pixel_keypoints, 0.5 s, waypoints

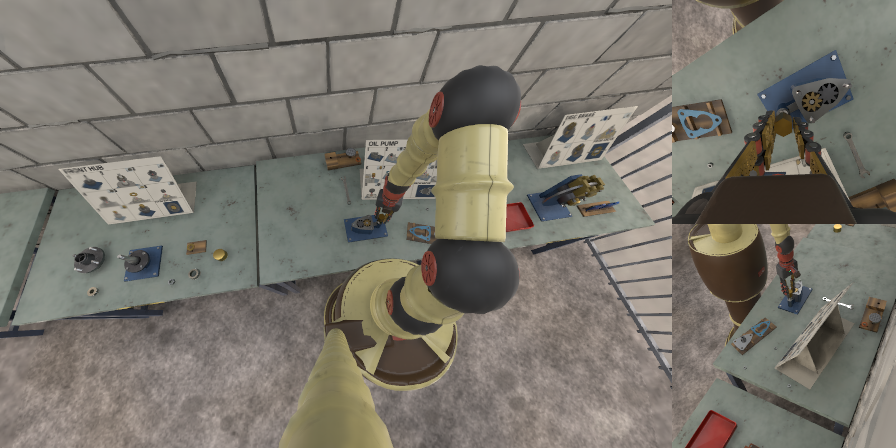R 203 -34 994, 0 38 93, -96 -27 11, 28. Base. Camera 1027, 0 -38 -93

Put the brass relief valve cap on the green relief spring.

R549471513548490513540488511 B500500500
